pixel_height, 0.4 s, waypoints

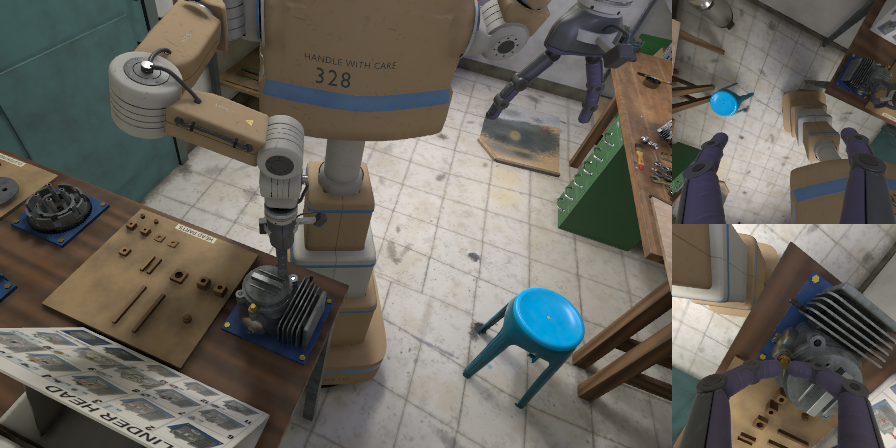R -44 692 506, 0 100 0, 17 0 -99, 5, tips 0 -10 130, 0 12 131. L 341 305 528, 0 100 0, -100 0 -9, 126, tips 0 75 146, 0 -74 147. Base. Camera 790, 8 74 67, 99 -10 0

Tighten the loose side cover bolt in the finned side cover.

R279261097496499501506t500496500i500503500 L541112485500500500500
